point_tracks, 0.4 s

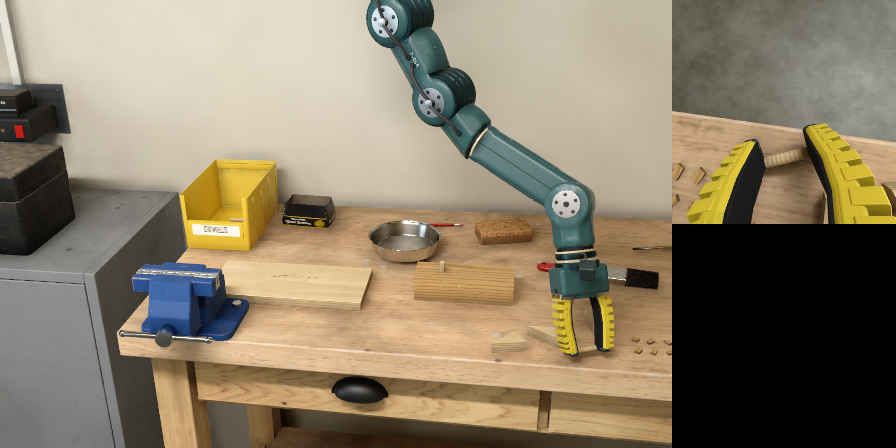R 399 199 1265, 11 99 -2, -98 11 -15, 38. Base. Camera 731, -4 -91 -40
0: (577.0, 273.0, 1.266)
1: (602.8, 345.8, 1.269)
2: (568.6, 350.5, 1.260)
base: (0.000, 0.000, 0.000)

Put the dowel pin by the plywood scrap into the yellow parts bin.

0: (572.6, 241.3, 1.253)
1: (597.4, 315.1, 1.255)
2: (564.8, 319.4, 1.247)
